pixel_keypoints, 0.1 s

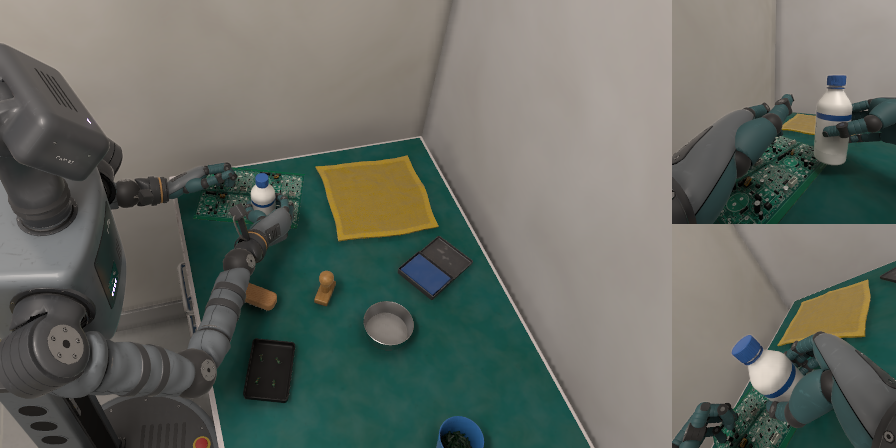R -161 -50 1396, -35 -47 81, 93 -24 27, 43, tips 14 16 124, 21 73 125, 4 75 125, -13 77 121, -28 71 109. L -249 -57 1438, 77 50 39, -51 86 -8, 0, tips 64 -96 80, 23 -81 105, 5 -84 111, -13 -78 106, -32 -69 91. Camera 1143, 7 -64 -77

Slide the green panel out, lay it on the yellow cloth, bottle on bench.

R442503500417469501438462498t500528494i500486497m500490497r500496500l500500500 L343428502385472511390462509i500500500m500500500r500500500l500499500
